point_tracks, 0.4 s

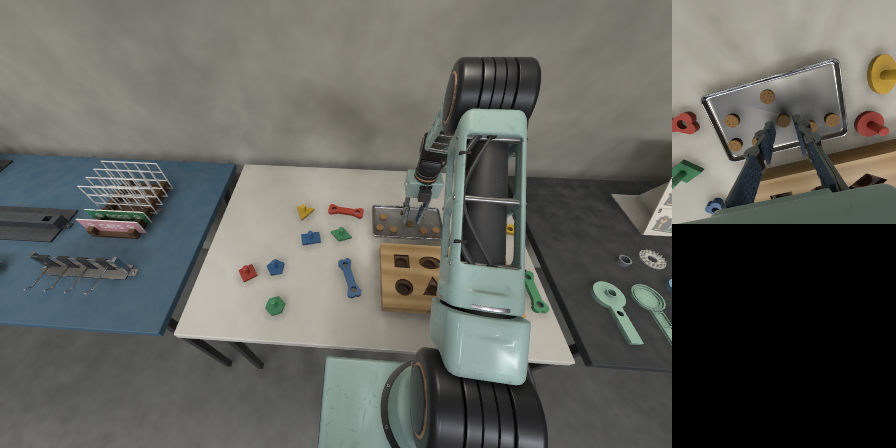R 255 -23 907, 1 61 79, 100 5 -5, 33. Base. Camera 750, 0 -61 -79
0: (419.5, 190.9, 0.812)
1: (403.2, 215.8, 0.908)
2: (419.0, 216.5, 0.906)
base: (0.000, 0.000, 0.000)

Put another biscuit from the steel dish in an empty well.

0: (418.1, 194.7, 0.827)
1: (402.1, 218.8, 0.923)
2: (417.8, 219.5, 0.920)
